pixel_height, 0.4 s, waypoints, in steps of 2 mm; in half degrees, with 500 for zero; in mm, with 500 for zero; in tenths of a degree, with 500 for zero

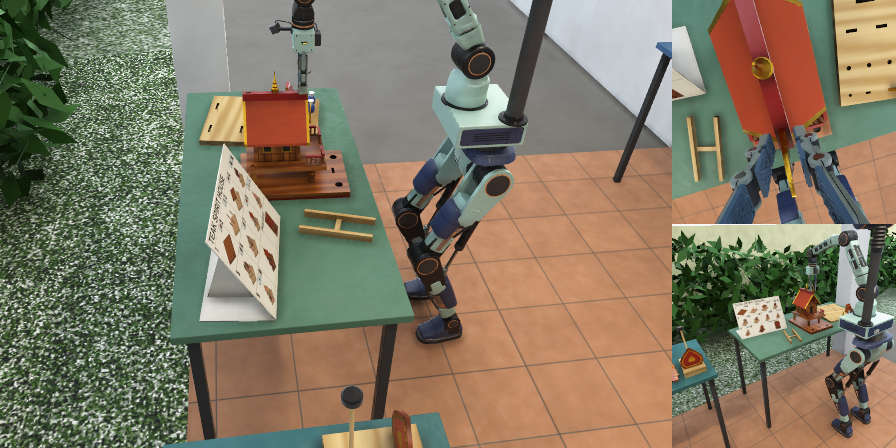R -70 824 1673, -1 100 3, -11 -3 99, 26. Base. Camera 1903, 2 63 78, 100 -4 0

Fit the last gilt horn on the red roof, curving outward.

R302065568500500500500 B500500500
